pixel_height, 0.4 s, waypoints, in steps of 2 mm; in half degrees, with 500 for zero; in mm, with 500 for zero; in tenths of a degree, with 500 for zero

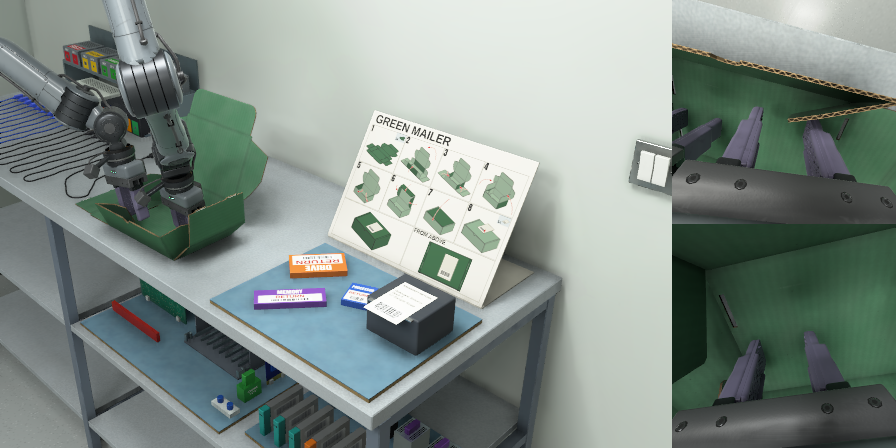R -322 835 1539, 9 99 10, -74 0 68, 44. L -451 805 1582, 17 98 -10, -74 19 65, 45. Base. Camera 1701, 0 47 89, 100 -1 0

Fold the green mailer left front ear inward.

R189236429500500500501 L128192458510499510500 B500500500
